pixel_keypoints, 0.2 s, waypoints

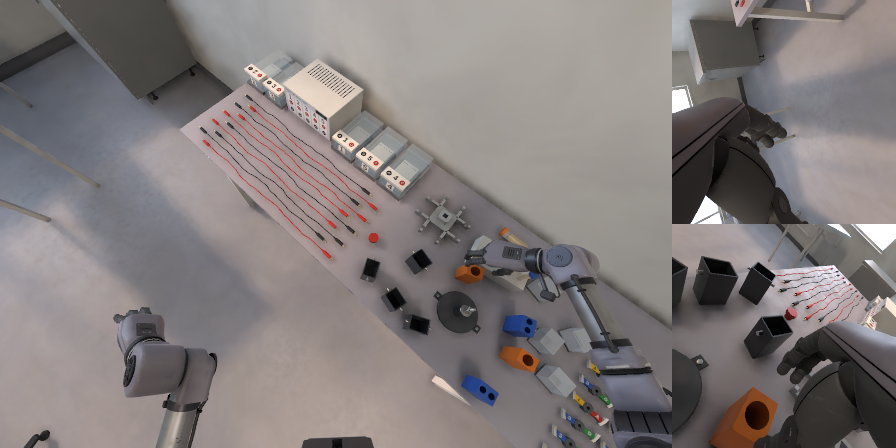R 439 130 786, 0 36 93, -91 -39 15, 65, tips 15 7 125, 24 87 125, 5 87 125, -11 40 66, -27 37 59. L -449 276 595, -68 57 46, 24 77 -59, 96, tips 15 12 123, 26 -105 124, 5 -106 125, -16 -106 122, -40 -102 103. Base. Camera 916, 0 -36 -93

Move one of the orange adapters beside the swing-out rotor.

R665552515654573514629557512t500499500i500500500m500500500r500500500l500500499 L322648499 B500500500
